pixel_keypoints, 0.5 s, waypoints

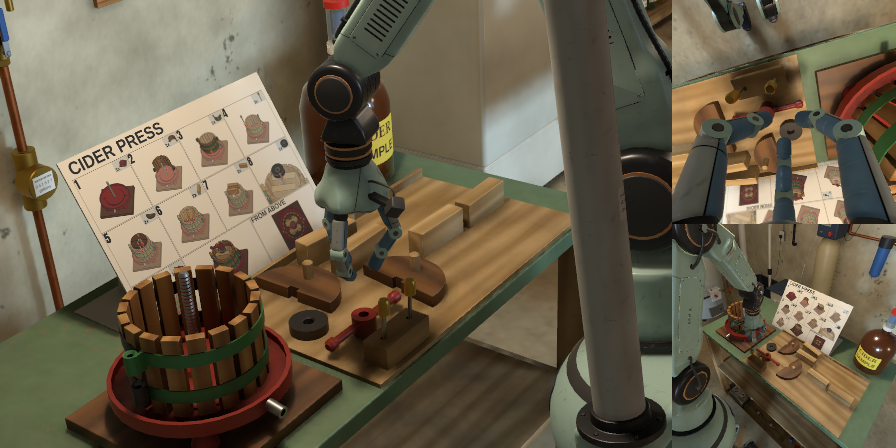R 27 51 1436, 7 88 46, -99 11 -7, 30, tips 0 -23 146, 19 11 146, -20 12 147. Base. Camera 865, -8 -88 -46

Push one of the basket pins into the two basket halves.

R540463495565582495525588495t500500500i501500500m499500500 B500500500
